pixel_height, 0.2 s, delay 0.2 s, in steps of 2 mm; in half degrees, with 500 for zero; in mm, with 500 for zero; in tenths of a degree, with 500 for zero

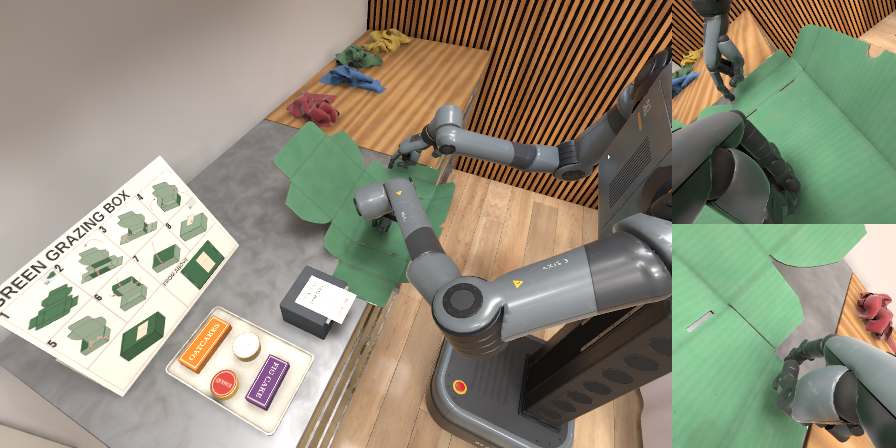R 244 736 908, 17 98 11, -89 11 44, 0, tips 35 77 94, 30 112 120, 6 40 64, -13 37 60. L 131 737 643, 0 100 1, -38 0 -93, 0, tips 14 -38 121, 24 -48 124, 6 -49 124, -13 -52 121. Base. Camera 1555, 0 75 67, 100 1 0

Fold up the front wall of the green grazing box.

R416159433497485505500t500500500i500496501m500500500r500500500 L382225414499500500500t502492498i500499500m500501500r499499500 B500500500
